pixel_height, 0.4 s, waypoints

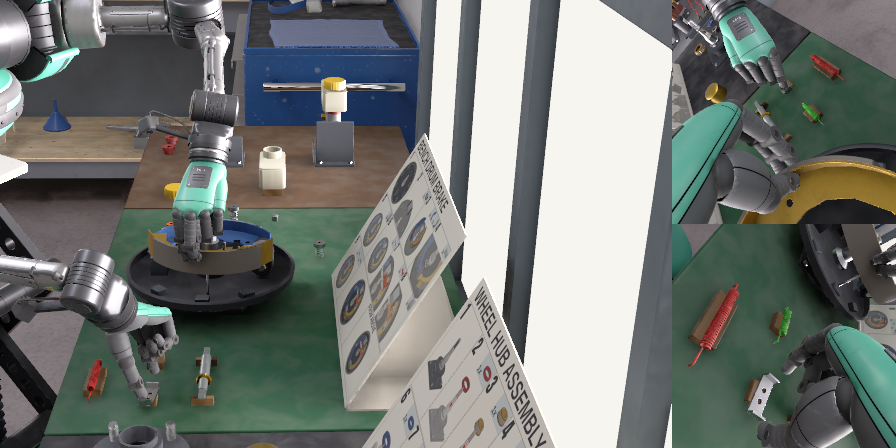R -246 759 1237, 26 96 -4, 9 2 100, 34, tips 15 13 124, 15 81 125, 6 44 74, -10 40 66, -22 39 60. L -207 666 1452, 1 100 6, 15 -6 99, 0, tips 15 -38 124, 23 -52 126, 6 -53 124, -10 -42 56, -22 -41 51. Base. Camera 800, 1 39 92, 100 -2 0

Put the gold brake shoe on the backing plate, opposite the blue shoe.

R146376042500502500501t500500500i500500500m500500500r500500500l501500500 L191254129500500500500t507456471i494525487m497521486r501501500l501501501 B500500500
